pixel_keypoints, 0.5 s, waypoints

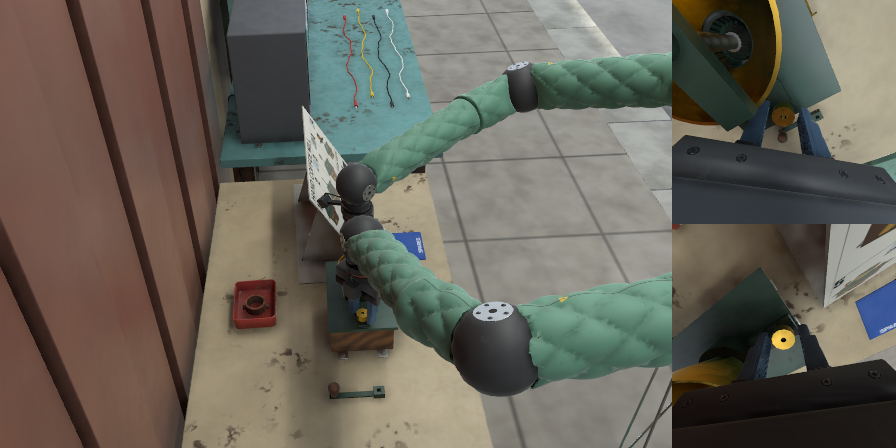R 50 76 1605, 3 77 64, 31 -61 73, 36. L 58 187 1470, 3 77 64, 74 41 -53, 36. Camera 1220, -3 -77 -64

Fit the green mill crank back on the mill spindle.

R520481495516554496524530496 L526563493536635493515616493
